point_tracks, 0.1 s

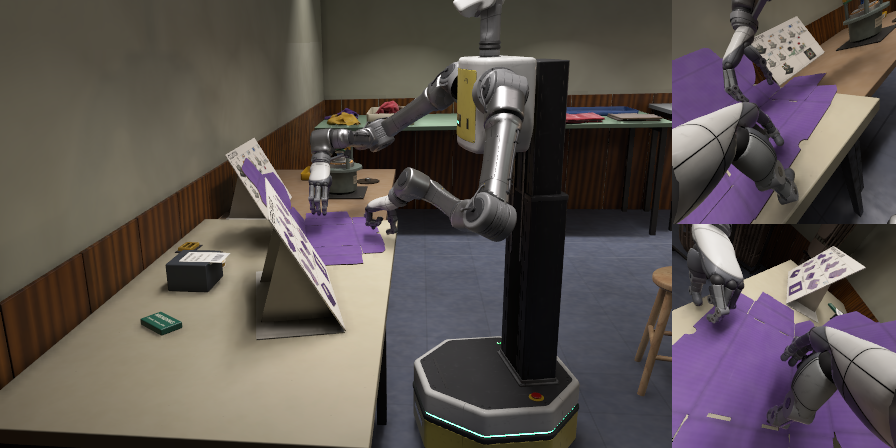R -39 -55 2106, 4 96 28, -16 28 -95, 76, tips 11 5 134, 25 97 135, 7 97 135, -11 98 131. L 141 20 2027, 0 86 50, 85 27 -46, 24, tips 15 -21 123, 17 -76 124, 6 -47 80, -11 -44 71. Base. Camera 1385, -3 -96 -28
0: (321.8, 170.8, 2.073)
1: (325.9, 202.7, 2.152)
2: (320.7, 210.1, 2.061)
3: (0.011, 0.005, 0.134)
4: (0.025, 0.097, 0.135)
5: (0.007, 0.097, 0.135)
6: (-0.011, 0.098, 0.131)
10: (380.8, 196.1, 1.966)
11: (385.4, 231.3, 2.017)
12: (373.3, 227.5, 2.037)
13: (0.015, -0.021, 0.123)
14: (0.017, -0.076, 0.124)
15: (0.006, -0.047, 0.080)
16: (-0.011, -0.044, 0.071)
base: (0.000, 0.000, 0.000)

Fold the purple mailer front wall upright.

0: (321.7, 178.4, 2.071)
1: (325.6, 210.1, 2.150)
2: (320.3, 217.7, 2.059)
10: (380.8, 196.1, 1.966)
11: (385.3, 231.2, 2.017)
12: (373.5, 227.5, 2.036)
13: (0.015, -0.023, 0.122)
14: (0.017, -0.076, 0.123)
15: (0.006, -0.046, 0.080)
